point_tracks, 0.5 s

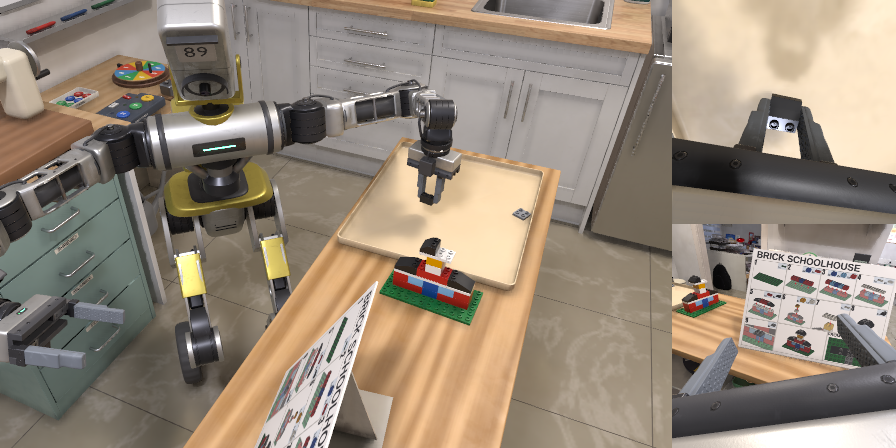R -334 158 780, 99 12 -3, -7 32 -95, 110. L 220 -69 1315, -1 79 61, 83 35 -44, 30. Base. Camera 818, 1 -79 -61
0: (13.0, 324.3, 0.784)
1: (116.8, 313.6, 0.842)
2: (72.6, 361.0, 0.719)
10: (434.3, 149.4, 1.241)
11: (438.1, 197.2, 1.304)
12: (418.8, 190.3, 1.326)
base: (0.000, 0.000, 0.000)

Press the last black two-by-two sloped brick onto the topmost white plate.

0: (12.7, 324.4, 0.784)
1: (116.6, 313.6, 0.842)
2: (72.3, 361.1, 0.719)
10: (445.0, 152.9, 1.127)
11: (440.5, 203.8, 1.193)
12: (435.4, 198.8, 1.208)
